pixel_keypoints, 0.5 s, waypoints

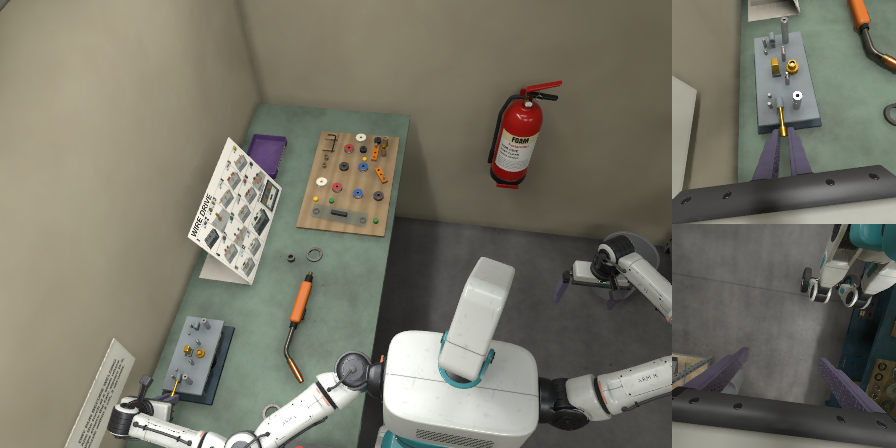R 678 211 1484, 7 57 82, -98 -10 16, 128. L -469 498 1541, 14 13 98, 98 9 -15, 14. Base. Camera 1600, -7 -57 -82

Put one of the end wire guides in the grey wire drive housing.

R758581500 L317763506340752506334751505 B499500500
